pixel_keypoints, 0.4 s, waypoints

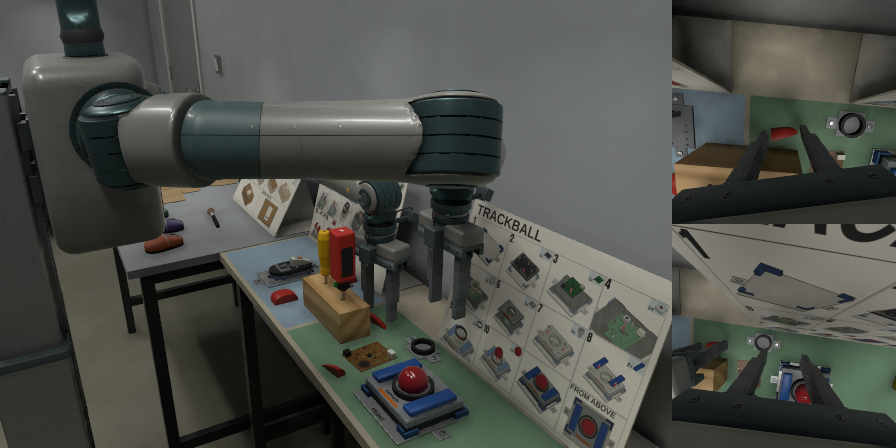R 203 146 1063, 3 93 36, 45 31 -84, 60. L 94 183 1242, 3 93 36, 64 26 -72, 59. Base. Camera 656, -3 -93 -36

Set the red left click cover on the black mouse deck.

R611527500596603500622631500 L542565507555650507530630507 B500500500
